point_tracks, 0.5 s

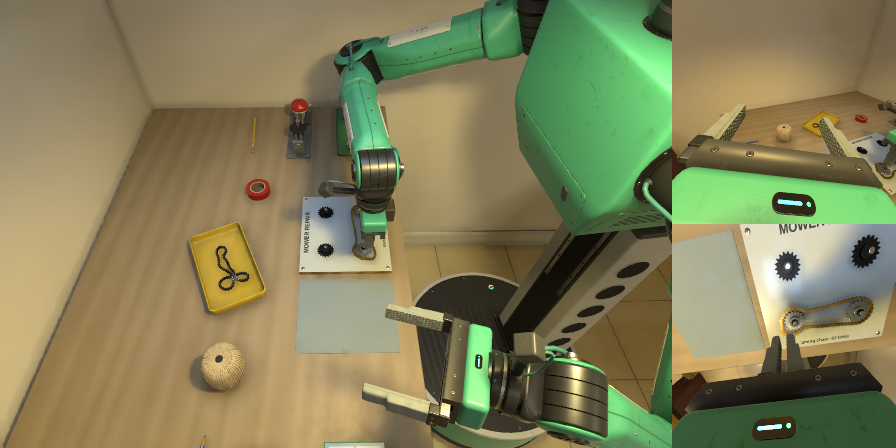R 71 33 897, 0 63 78, -3 -78 63, 9. L 60 154 507, -95 -19 25, 31 -59 74, 110. Camera 803, -1 -63 -78
0: (371.4, 201.3, 0.804)
1: (368.2, 243.5, 0.888)
2: (367.1, 232.9, 0.906)
10: (485.6, 375.8, 0.477)
11: (394.7, 308.9, 0.556)
12: (370.9, 396.4, 0.459)

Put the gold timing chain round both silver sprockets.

0: (382.5, 179.7, 0.779)
1: (369.0, 239.1, 0.830)
2: (365.2, 212.6, 0.888)
